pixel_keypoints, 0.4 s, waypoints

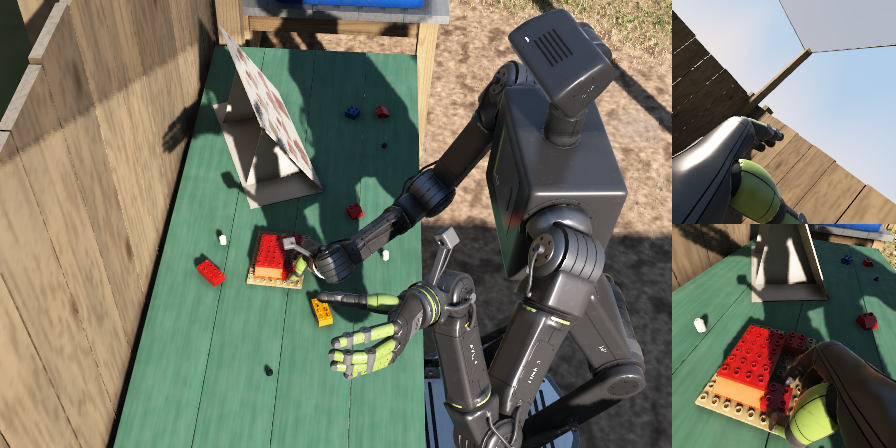R -102 110 1903, -52 55 65, 13 -71 69, 14, tips 16 27 124, 16 67 125, 7 45 63, -10 43 56, -22 42 51. L -5 128 1082, -98 -4 -21, -17 -45 88, 96, tips 15 12 123, 21 -106 124, 4 -106 125, -13 -107 122, -28 -104 102. Base. Camera 1512, 2 -67 -74

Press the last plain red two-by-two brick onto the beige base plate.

R481531500455575504456565499t500502500i501498500m500500500r500500500l500500500 L580644500487608500501681500 B500500500
